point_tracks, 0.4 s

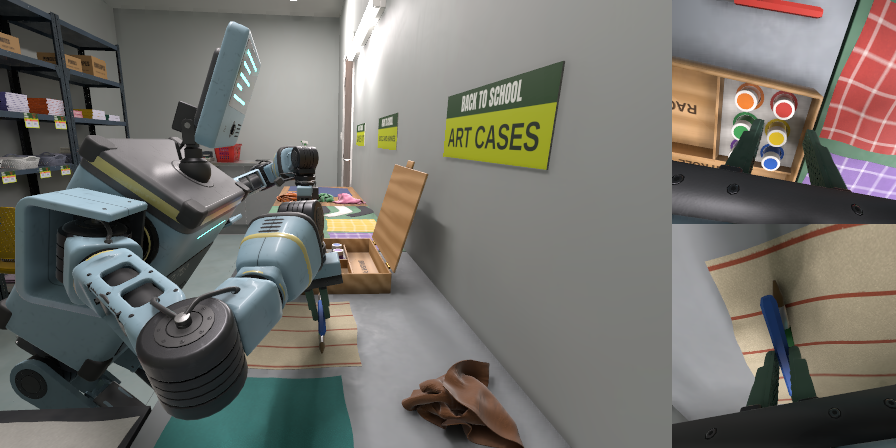R -31 181 715, 15 91 40, -98 18 -2, 13. L -104 -10 1164, -2 97 24, -6 -24 97, 45. Base. Camera 398, 2 -97 -23
0: (309.0, 260.7, 0.668)
1: (327.6, 309.7, 0.715)
2: (311.8, 312.7, 0.715)
10: (303.8, 184.1, 1.136)
11: (304.1, 217.8, 1.196)
12: (303.7, 222.2, 1.133)
base: (0.000, 0.000, 0.000)

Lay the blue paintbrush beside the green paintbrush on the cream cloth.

0: (302.4, 270.7, 0.669)
1: (320.2, 319.1, 0.718)
2: (306.1, 321.6, 0.717)
10: (303.8, 184.0, 1.136)
11: (304.2, 217.7, 1.195)
12: (303.7, 222.2, 1.133)
